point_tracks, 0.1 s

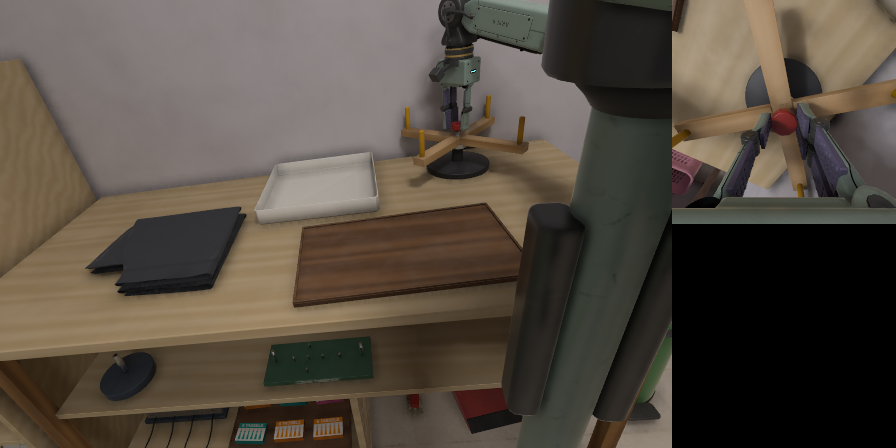R 305 -257 920, 15 85 51, -52 -37 77, 32. Base. Camera 417, -15 -85 -51
0: (457.6, 69.7, 0.859)
1: (464.8, 122.0, 0.900)
2: (448.7, 118.9, 0.939)
base: (0.000, 0.000, 0.000)

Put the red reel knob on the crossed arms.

0: (457.8, 72.8, 0.862)
1: (459.8, 123.8, 0.916)
2: (453.6, 122.5, 0.931)
